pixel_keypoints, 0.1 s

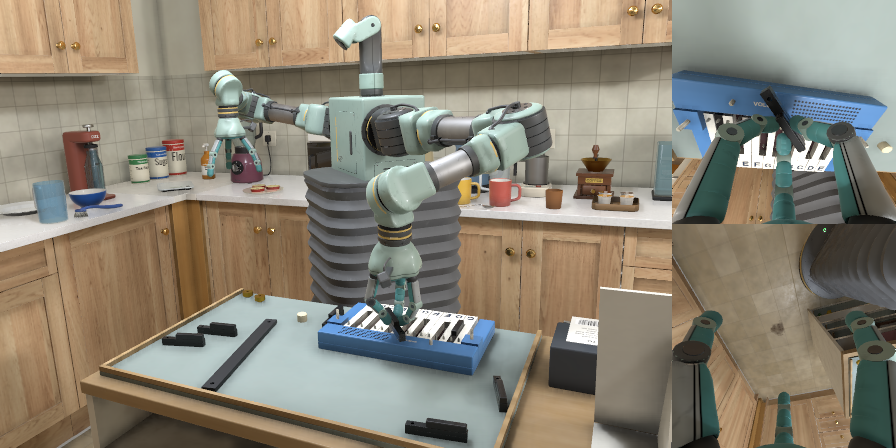R -308 -167 1736, 4 97 23, 32 21 -93, 142, tips 0 -82 147, 71 41 147, -71 41 147. L 110 169 1069, 5 94 34, -97 12 -20, 13, tips 0 16 146, 12 -7 145, -12 -7 145. Base. Camera 505, -4 -97 -23

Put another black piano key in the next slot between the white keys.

R393355500 L589537513583625520594626509t500494497i500504499m500504499 B500500500
